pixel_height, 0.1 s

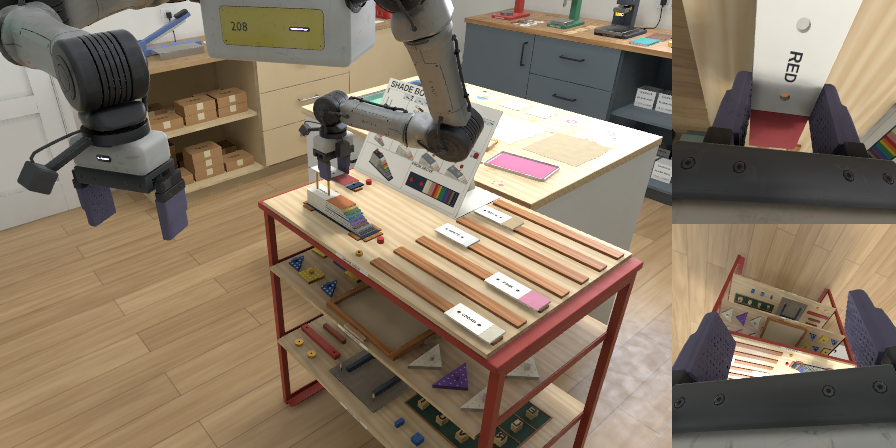R -244 319 569, 0 100 0, -94 0 34, 94. L -20 620 1327, 0 100 0, 79 0 62, 49. Base. Camera 757, -1 51 86, 100 3 0

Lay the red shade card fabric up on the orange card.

R136216438 L329172130500500500490 B500500500
